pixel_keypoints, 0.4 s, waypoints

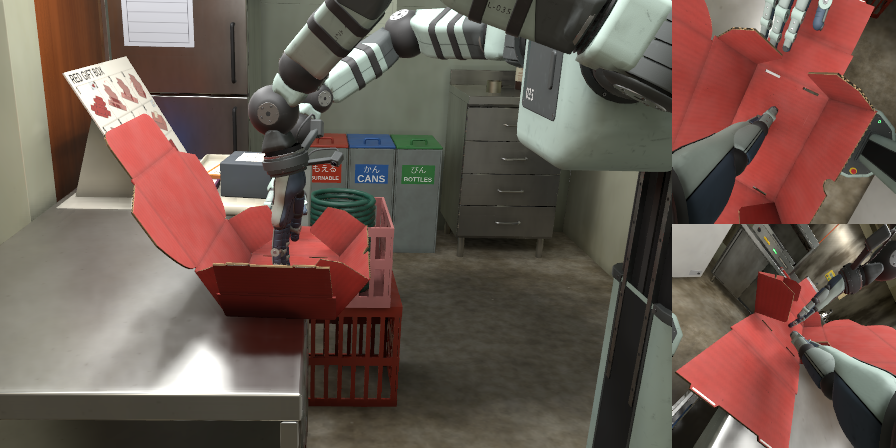R -85 7 1188, -5 99 15, -12 14 -98, 24, tips 46 87 62, 22 121 81, 3 128 87, -15 122 82. L -14 24 970, 74 67 2, 63 -68 -38, 23, tips 47 -87 62, 23 -120 82, 4 -126 89, -15 -122 82. Base. Camera 1244, 2 -95 -31

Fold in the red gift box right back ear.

R452406460452506464446513458t500500501i500500500m501502498r500500500 L426452503499513500479548503t500500500i500500500m499485475r499500500 B500500500
